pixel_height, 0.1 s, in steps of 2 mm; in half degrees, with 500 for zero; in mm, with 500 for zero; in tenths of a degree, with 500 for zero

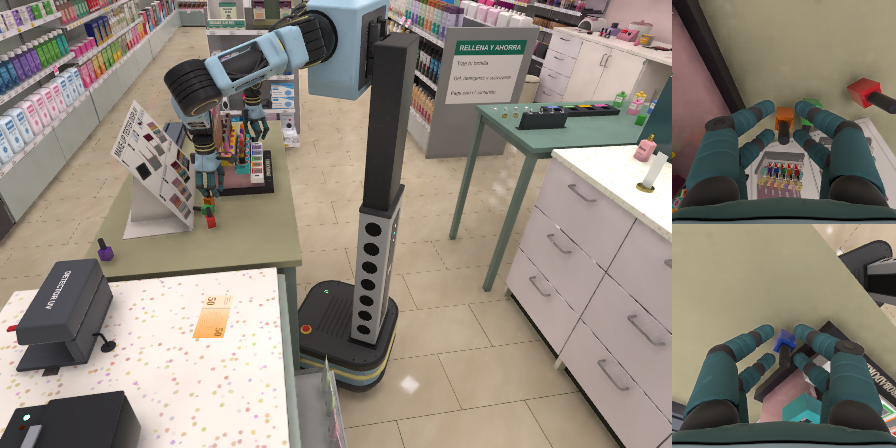R -303 647 1502, 1 100 0, 76 0 -65, 20, tips 18 -18 131, 19 18 131, -19 19 131, -19 -18 131. L -371 647 1078, 0 100 0, -8 0 -100, 20, tips 18 19 131, 19 -18 131, -19 -19 131, -19 19 131. Base. Camera 1610, 2 58 81, 100 -3 0

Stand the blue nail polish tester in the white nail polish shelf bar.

R256136481500500500492t500505500i500495500m500495500r500506500 L212190480500500500492t500496500i500506500m500505500r500495500 B500500500
